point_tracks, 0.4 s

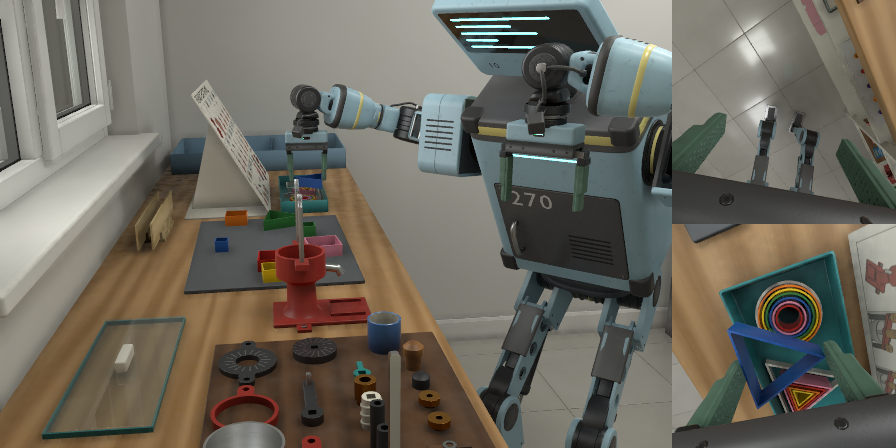R -76 -130 1894, 2 96 27, -100 2 0, 77. L 331 -42 1130, 2 96 28, -78 -16 61, 110. Base. Camera 1328, -2 -96 -28
0: (305.5, 130.7, 1.861)
1: (324.7, 174.6, 1.894)
2: (289.0, 175.4, 1.894)
10: (544.7, 122.7, 1.096)
11: (502.9, 191.7, 1.169)
12: (579.8, 202.8, 1.090)
base: (0.000, 0.000, 0.000)

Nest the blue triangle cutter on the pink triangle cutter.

0: (300.8, 129.5, 1.937)
1: (318.3, 171.5, 1.974)
2: (285.6, 172.6, 1.966)
10: (544.7, 122.6, 1.096)
11: (502.9, 191.6, 1.169)
12: (579.8, 202.6, 1.090)
